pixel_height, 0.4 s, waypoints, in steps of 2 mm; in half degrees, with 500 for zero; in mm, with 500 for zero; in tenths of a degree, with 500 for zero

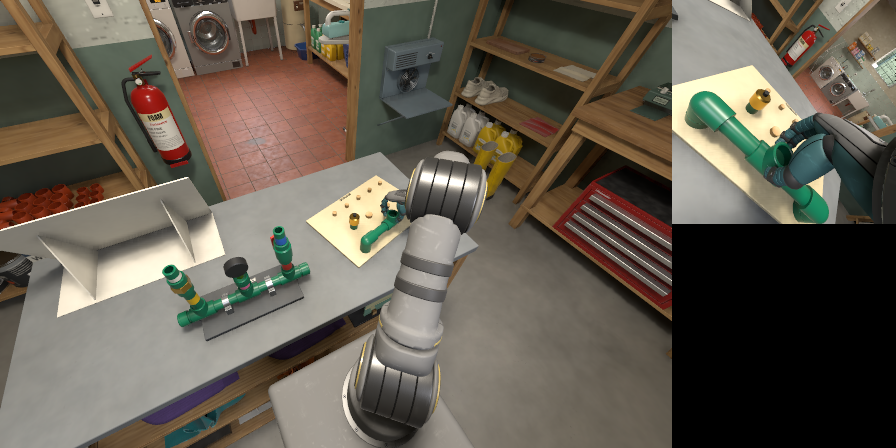R 167 618 570, 0 100 0, -67 0 74, 28, tips 13 19 104, 20 59 105, 5 60 105. Base. Camera 1511, 0 75 66, 100 0 0

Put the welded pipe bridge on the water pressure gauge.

R389204467500499500485t501516496i499492498m500493498 B500500499
